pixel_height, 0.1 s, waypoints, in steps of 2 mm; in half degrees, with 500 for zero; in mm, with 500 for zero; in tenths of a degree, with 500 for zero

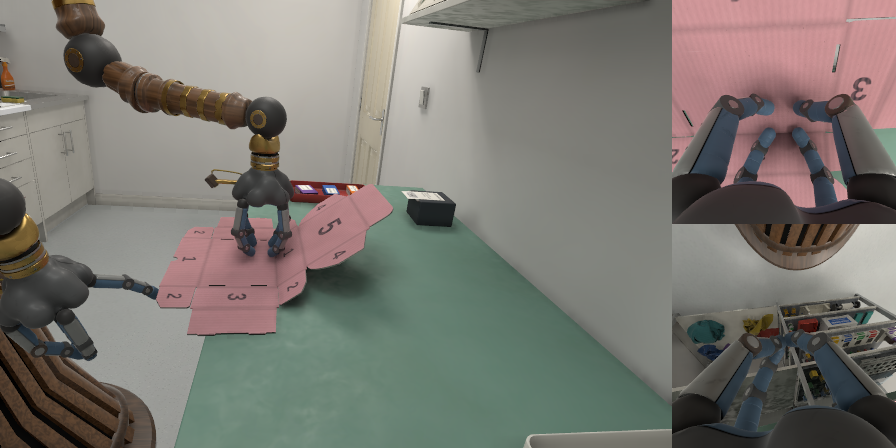R -387 480 563, 19 96 22, 61 -29 73, 127, tips 0 -8 178, 13 0 180, 0 139 161, -13 1 180. L -133 385 834, 0 100 0, -79 -1 61, 45, tips 0 32 179, 32 0 179, 0 -33 179, -32 0 179. Base. Camera 1266, 3 36 93, 100 -9 0

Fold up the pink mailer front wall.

R099322413492498507499t500500500i494500497m500502499r505499497 L260250433500500500505t500502501i501499501m501497502r498498502 B500500500
